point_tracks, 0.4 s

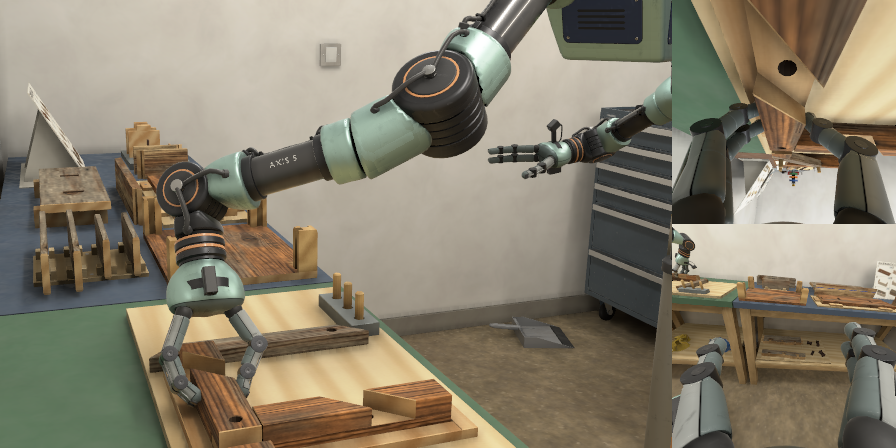R 402 -137 1856, -94 22 -27, -33 -36 87, 126, tips 0 -75 146, 12 74 147, -12 74 147. L -135 186 914, 17 94 -30, 94 -6 33, 38, tips 0 27 145, 12 -27 146, -12 -27 146. Base. Camera 1304, 1 -97 -24
0: (554.6, 153.3, 1.888)
1: (526.8, 173.2, 1.792)
2: (493.5, 154.4, 1.919)
3: (0.000, -0.075, 0.146)
4: (0.012, 0.074, 0.147)
5: (-0.012, 0.074, 0.147)
10: (203.8, 285.0, 0.950)
11: (241.3, 383.4, 0.924)
12: (191.0, 390.1, 0.905)
13: (0.000, 0.027, 0.145)
14: (0.012, -0.027, 0.146)
15: (-0.012, -0.027, 0.146)
base: (0.000, 0.000, 0.000)

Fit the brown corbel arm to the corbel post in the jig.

0: (554.5, 153.3, 1.888)
1: (526.7, 173.2, 1.792)
2: (493.5, 154.4, 1.919)
10: (203.5, 282.5, 0.949)
11: (243.5, 380.7, 0.924)
12: (187.8, 387.9, 0.903)
13: (0.000, 0.031, 0.145)
14: (0.012, -0.031, 0.147)
15: (-0.012, -0.031, 0.146)
base: (0.000, 0.000, -0.001)
